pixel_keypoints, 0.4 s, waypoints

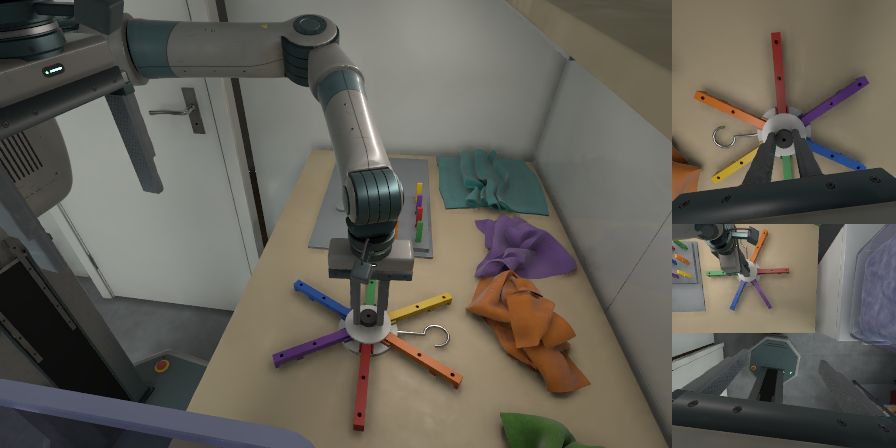R -247 -9 401, 3 79 62, -32 59 -74, 128. L 59 166 673, 3 79 62, -100 -2 8, 30. Base. Camera 592, -3 -79 -62

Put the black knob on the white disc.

R218323502319434501212554502 L533570510528633517533646501 B500501500
